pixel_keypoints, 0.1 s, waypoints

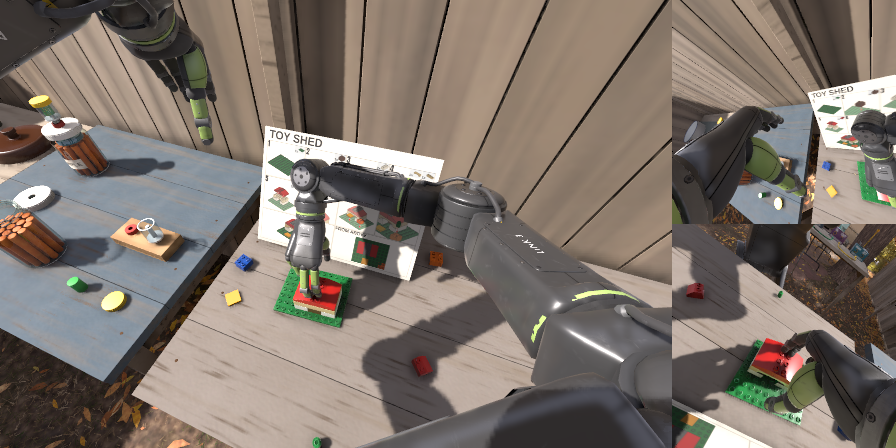R -34 112 656, 15 65 74, -27 75 -60, 77, tips 15 0 124, 23 92 125, 7 93 124, -10 40 66, -22 39 59. L -187 -160 425, 0 64 77, 26 74 -62, 96, tips 15 12 123, 21 -106 124, 4 -106 125, -13 -107 122, -28 -104 102. Base. Camera 654, 0 -64 -77

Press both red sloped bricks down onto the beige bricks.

R474534520492551520479610520t500500500i501501500m499506503r500500500l501500499 L336188504 B500500500
